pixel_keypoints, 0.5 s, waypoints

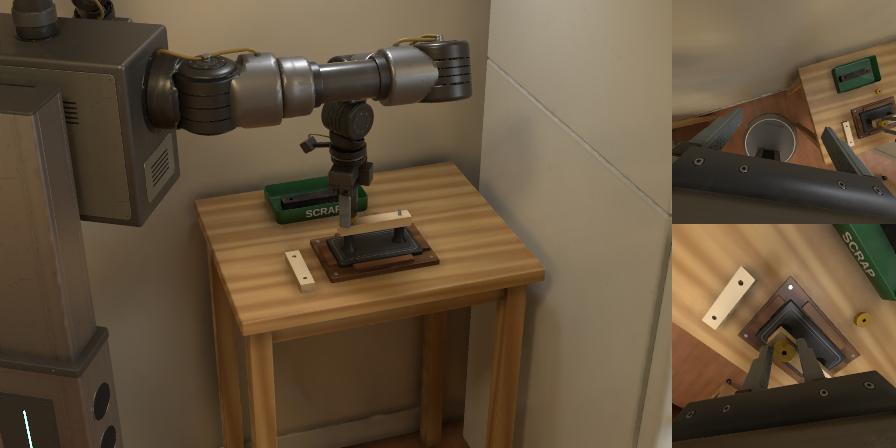R 24 -16 2067, 2 86 51, 27 -49 83, 35. L -404 -272 1972, 9 64 76, 98 10 -19, 110. Base. Camera 1930, -1 -86 -51

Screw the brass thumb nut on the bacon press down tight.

R511402500505491506519481494 L263201500 B500500500
